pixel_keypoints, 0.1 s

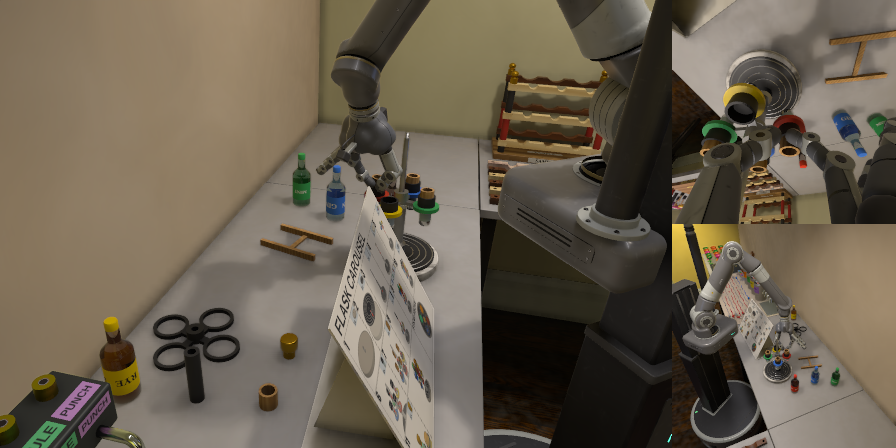R 85 -93 1160, 16 70 69, -79 -32 51, 5, tips 0 -16 176, 30 125 157, 0 12 177, -30 122 159. Base. Camera 660, 3 -88 -47

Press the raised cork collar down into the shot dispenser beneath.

R530369507542439505531432508t500500500i500500500m500501501r500502498
